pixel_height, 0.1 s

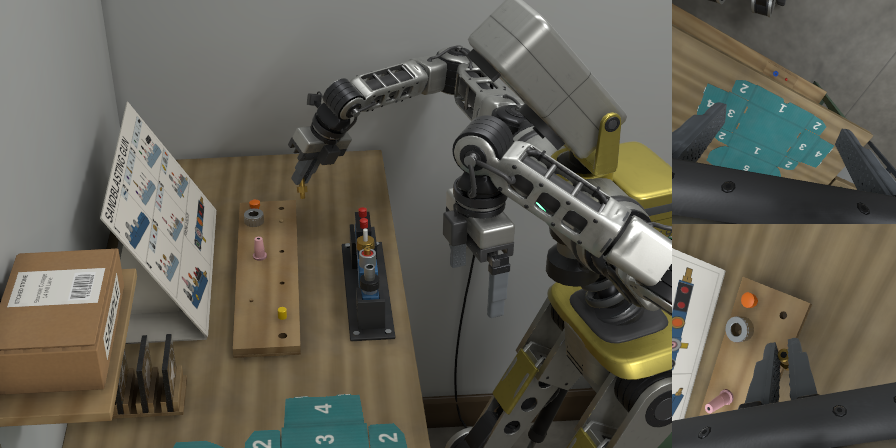R -101 1137 1921, -42 89 15, 76 26 60, 10. L 163 889 1214, 0 100 0, 32 0 -95, 110. Camera 1244, -2 55 84, 100 3 0

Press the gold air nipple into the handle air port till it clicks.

R318183099461512486490 L475281355
